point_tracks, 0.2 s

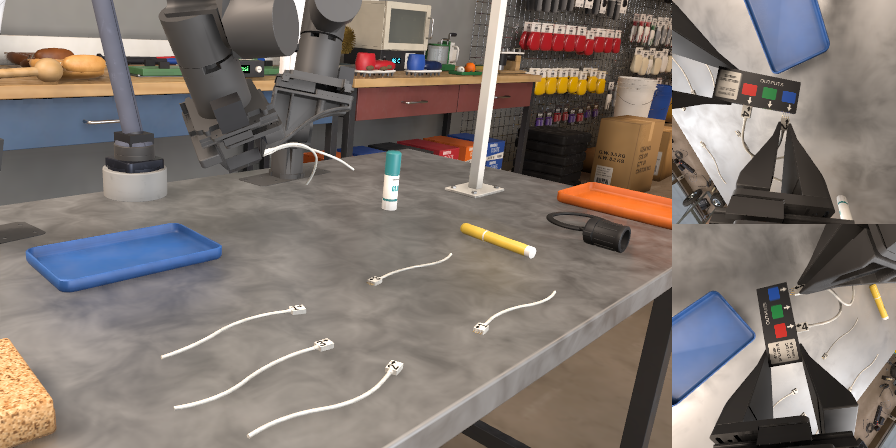R -110 -82 739, 21 73 65, 92 -37 13, 39. L -85 -106 822, -16 99 1, -16 -3 99, 10. Camera 288, 6 -95 -30
0: (205.6, 59.9, 0.661)
1: (216.6, 161.8, 0.735)
2: (264.3, 143.6, 0.743)
10: (284.0, 49.8, 0.821)
11: (268.6, 142.4, 0.837)
12: (269.9, 140.2, 0.807)

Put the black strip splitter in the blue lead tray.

0: (205.6, 59.9, 0.661)
1: (220.7, 160.2, 0.736)
2: (260.3, 145.1, 0.742)
10: (284.0, 49.3, 0.821)
11: (268.8, 141.5, 0.831)
12: (269.7, 140.0, 0.811)
